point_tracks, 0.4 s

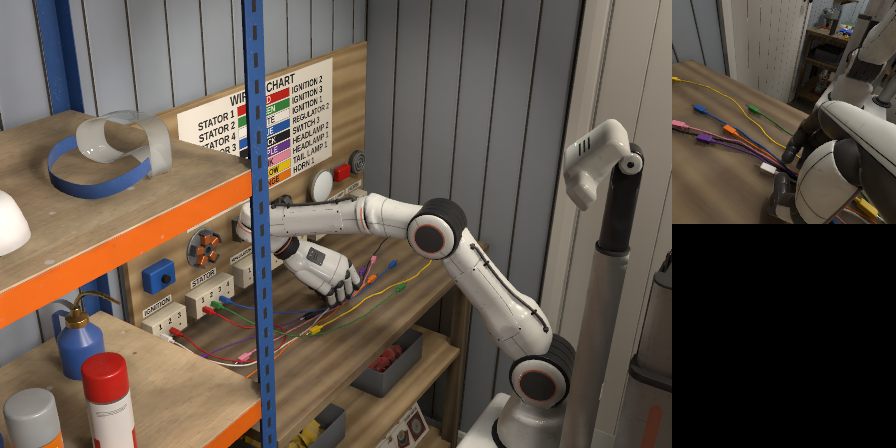R -3 166 1874, 14 63 76, 94 16 -30, 5, tips 24 47 154, 25 86 157, 9 61 105, -14 57 94, -31 55 85. Base. Camera 1011, 1 -89 -45
0: (326.3, 262.1, 1.783)
1: (328.7, 290.5, 1.878)
2: (338.5, 292.5, 1.871)
3: (0.024, 0.047, 0.154)
4: (0.025, 0.086, 0.157)
5: (0.009, 0.061, 0.105)
6: (-0.014, 0.057, 0.094)
7: (-0.031, 0.055, 0.085)
base: (0.000, 0.000, 0.000)

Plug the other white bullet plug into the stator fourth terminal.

0: (329.3, 261.1, 1.793)
1: (331.6, 289.6, 1.888)
2: (341.2, 291.5, 1.881)
5: (0.009, 0.061, 0.106)
7: (-0.030, 0.056, 0.085)
